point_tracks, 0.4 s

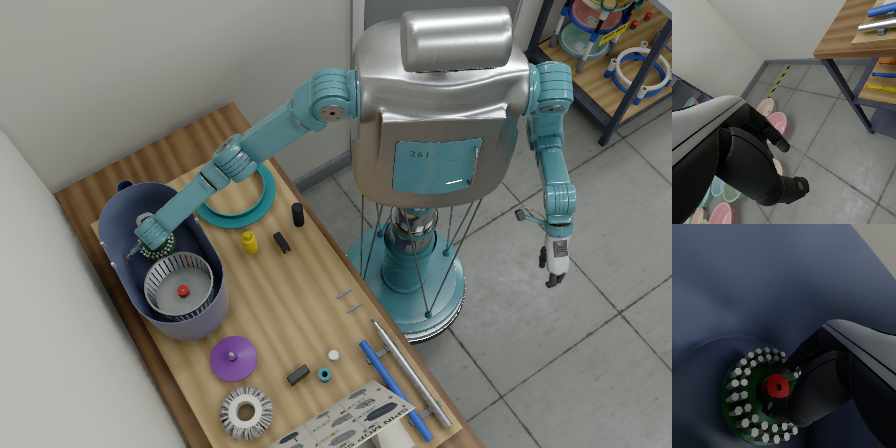R -506 45 1903, 4 50 86, -46 -76 46, 15, tips 13 26 124, 15 67 125, 7 44 64. L 526 125 1713, 2 46 89, -17 -88 45, 22, tips 15 -21 124, 15 -72 125, 6 -43 74. Base. Camera 1775, -2 -46 -89
0: (141.4, 217.1, 1.800)
1: (155.7, 243.9, 1.895)
2: (151.6, 234.2, 1.911)
3: (0.013, 0.026, 0.124)
4: (0.015, 0.067, 0.125)
5: (0.007, 0.044, 0.064)
10: (557.8, 253.0, 1.606)
11: (542.1, 265.4, 1.722)
12: (547.2, 280.6, 1.704)
13: (0.015, -0.021, 0.124)
14: (0.015, -0.072, 0.125)
15: (0.006, -0.043, 0.074)
base: (0.000, 0.000, 0.000)

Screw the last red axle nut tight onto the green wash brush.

0: (139.9, 218.0, 1.799)
1: (159.0, 241.1, 1.899)
2: (147.6, 236.6, 1.908)
3: (0.013, 0.024, 0.124)
10: (557.8, 252.8, 1.606)
11: (542.1, 265.1, 1.722)
12: (547.2, 280.3, 1.703)
14: (0.015, -0.073, 0.125)
